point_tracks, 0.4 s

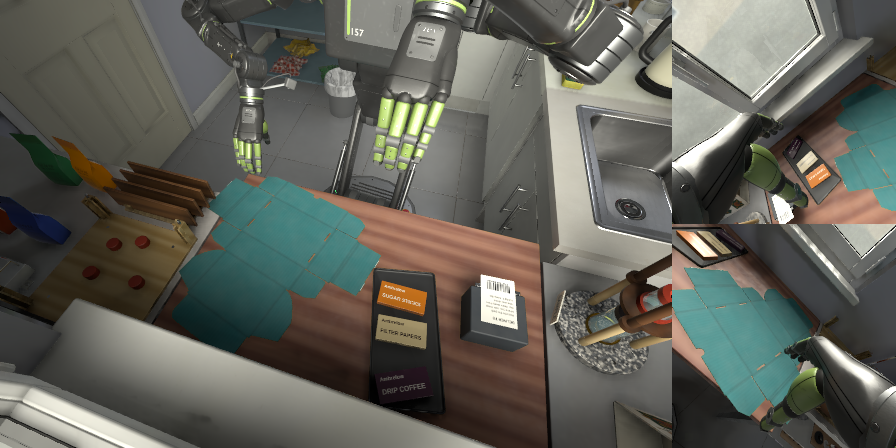R -207 -194 885, 1 56 83, -13 82 -56, 96, tips 15 -12 123, 21 106 124, 4 106 125, -13 107 122, -28 104 102. L 85 -133 452, 1 55 83, 39 -77 51, 96, tips 15 12 123, 21 -106 124, 4 -106 125, -13 -107 122, -28 -104 102. Base. Camera 770, -1 -55 -83
0: (251.4, 118.1, 0.785)
1: (266.4, 140.0, 0.917)
2: (255.8, 168.9, 0.852)
3: (0.015, -0.012, 0.123)
4: (0.021, 0.106, 0.124)
5: (0.004, 0.106, 0.125)
6: (-0.013, 0.107, 0.122)
7: (-0.028, 0.104, 0.102)
10: (410.2, 44.8, 0.352)
11: (405.5, 106.9, 0.481)
12: (382.0, 157.4, 0.422)
13: (0.015, 0.012, 0.123)
14: (0.021, -0.106, 0.124)
15: (0.004, -0.106, 0.125)
16: (-0.013, -0.107, 0.122)
17: (-0.028, -0.104, 0.102)
base: (0.000, 0.000, 0.000)

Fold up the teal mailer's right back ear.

0: (251.3, 118.2, 0.785)
1: (266.3, 140.1, 0.917)
2: (255.7, 168.9, 0.852)
10: (410.1, 44.8, 0.352)
11: (403.5, 111.0, 0.476)
12: (384.4, 152.1, 0.428)
13: (0.075, -0.049, 0.108)
14: (0.025, -0.134, 0.107)
15: (0.004, -0.133, 0.118)
16: (-0.015, -0.122, 0.116)
17: (-0.031, -0.108, 0.099)
